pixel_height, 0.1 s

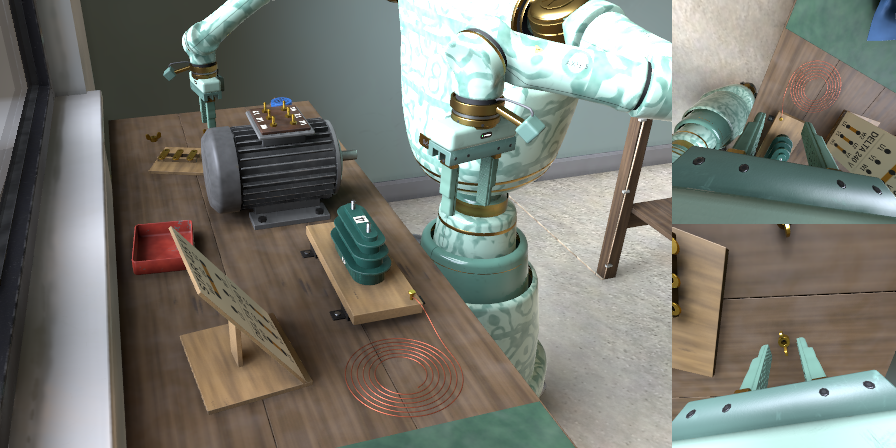R -326 674 1723, 0 100 0, -46 0 89, 36. L 183 458 872, 0 100 0, -87 0 -49, 52. Base. Camera 716, 0 49 87, 100 0 0

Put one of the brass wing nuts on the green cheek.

R209127021500501500500 L465200257 B500500500
